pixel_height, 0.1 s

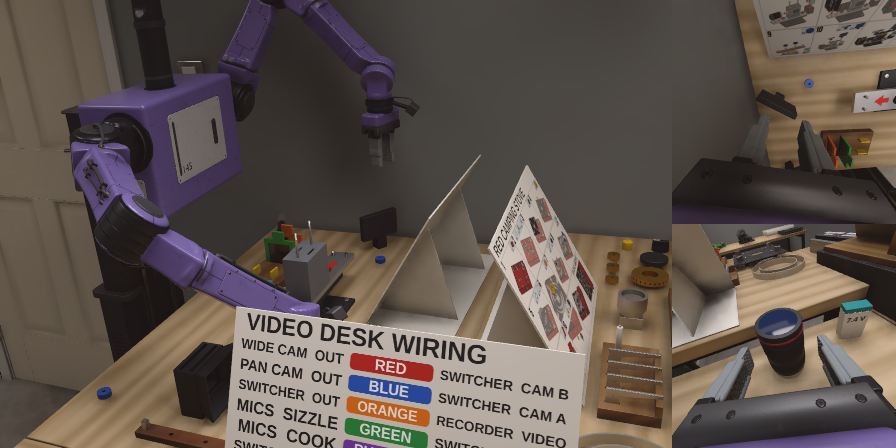R 40 692 958, 74 37 -56, -60 0 -80, 84. L 80 503 1663, 0 100 0, -63 0 -77, 39. Base. Camera 755, -3 37 93, 100 8 0

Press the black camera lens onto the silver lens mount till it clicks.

R407402051500500500500 L382158252 B500500500
